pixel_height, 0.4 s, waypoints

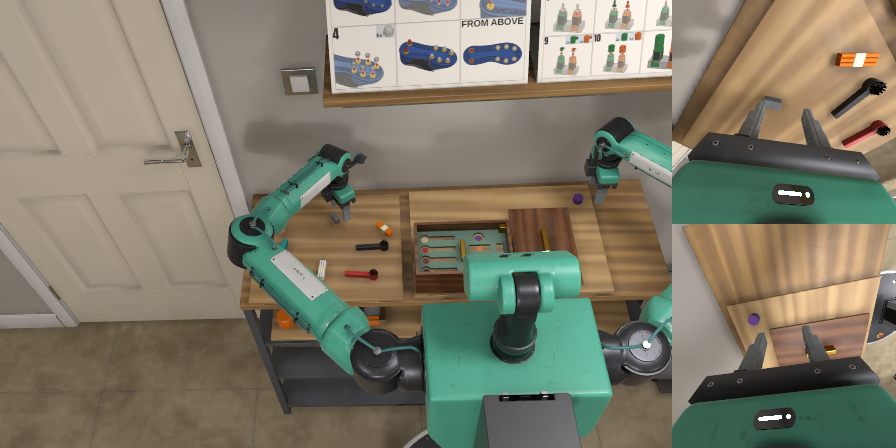R 555 1481 1163, 0 100 0, -3 0 -100, 53. L -128 1561 1210, 0 100 -1, 52 -1 -85, 54. Base. Camera 1637, -7 80 59, 100 9 0

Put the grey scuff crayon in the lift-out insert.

R595190156 L333208068501507500500 B500500500
